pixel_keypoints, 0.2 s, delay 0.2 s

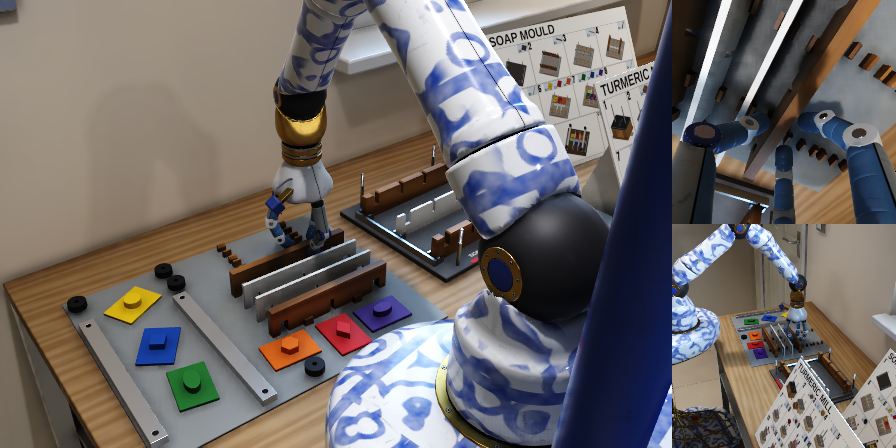R -51 27 1090, 0 84 54, -59 -43 68, 31, tips 0 -24 146, 20 12 147, -21 12 147. Base. Camera 662, 1 -84 -54

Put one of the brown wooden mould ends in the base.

R467429500476535503461517498t500505500i495497500m505497500 B500500500
